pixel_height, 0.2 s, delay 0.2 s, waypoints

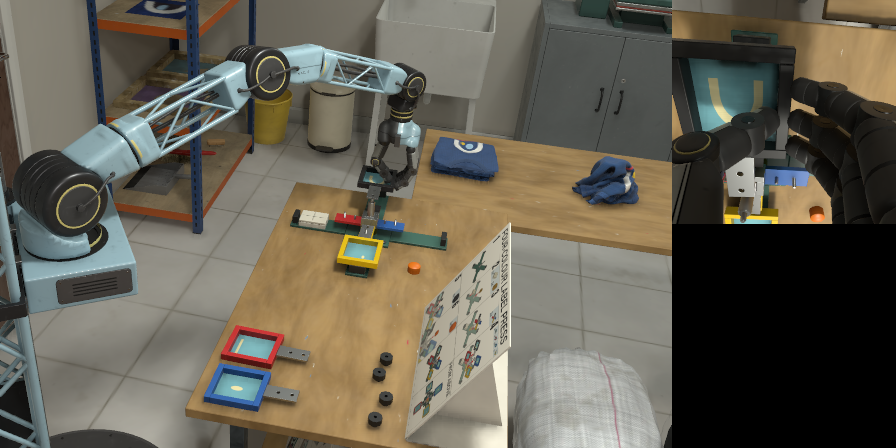R 229 1013 1934, 0 100 -1, 99 0 -16, 6, tips 0 -16 175, 30 13 177, 0 13 178, -30 13 178. Base. Camera 1117, 4 52 85, 100 -7 0

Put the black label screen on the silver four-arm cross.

R393183084501500500494t500527486i500485494m500485494r500485493 B500500500
